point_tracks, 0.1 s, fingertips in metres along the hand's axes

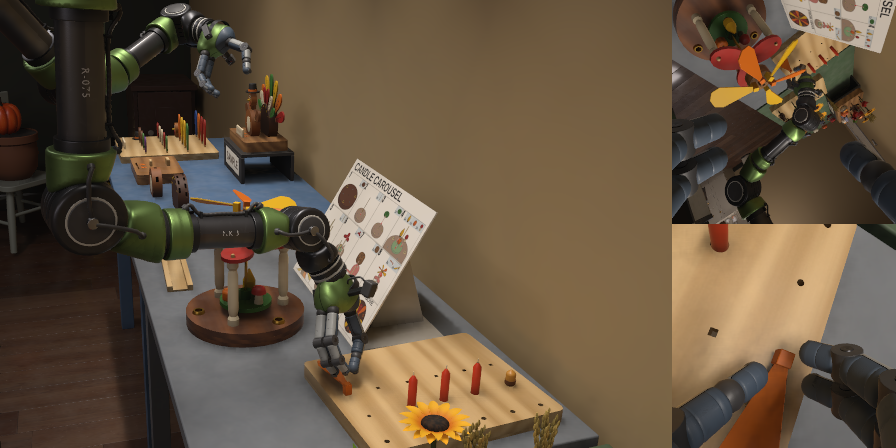R 16 230 1250, 13 97 -20, -62 -8 -78, 20, tips 0 -19 145, 12 18 147, -12 18 147. L -230 -313 1648, 33 82 -47, 85 -47 -23, 70, tips 0 44 145, 12 -43 146, -12 -43 146. Base. Camera 685, 3 -95 -32
0: (335.3, 291.0, 1.274)
1: (352.3, 362.8, 1.265)
2: (337.6, 364.4, 1.234)
3 thumb: (0.000, -0.019, 0.145)
4 index: (0.012, 0.018, 0.147)
5 middle: (-0.012, 0.018, 0.147)
10: (214.2, 38.5, 1.705)
11: (245.4, 67.0, 1.638)
12: (211.2, 88.5, 1.659)
13 thumb: (0.000, 0.044, 0.145)
14 index: (0.012, -0.043, 0.146)
15 middle: (-0.012, -0.043, 0.146)
base: (0.000, 0.000, 0.000)

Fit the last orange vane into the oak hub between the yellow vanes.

0: (335.7, 295.4, 1.272)
1: (353.1, 367.3, 1.264)
2: (338.3, 369.2, 1.233)
3 thumb: (0.000, -0.018, 0.145)
10: (214.1, 38.4, 1.705)
11: (245.4, 66.9, 1.638)
12: (211.1, 88.5, 1.659)
13 thumb: (0.000, 0.045, 0.145)
